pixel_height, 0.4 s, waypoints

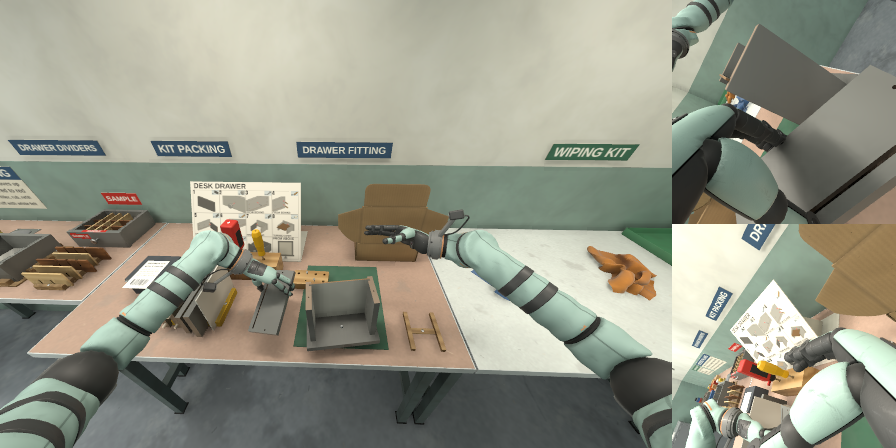R 94 327 405, -97 -12 -20, -24 38 89, 81, tips 12 -11 103, 18 90 104, 3 91 105. L -166 513 392, 20 97 15, -97 17 18, 75, tips 11 9 104, 18 -80 107, 4 -79 105. Base. Camera 630, 0 59 81, 100 0 0

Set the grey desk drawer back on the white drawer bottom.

R359236295483477517500t502494497i500505497m500505497 L291258235528518465485t503448497i499528500m500516498 B500500500
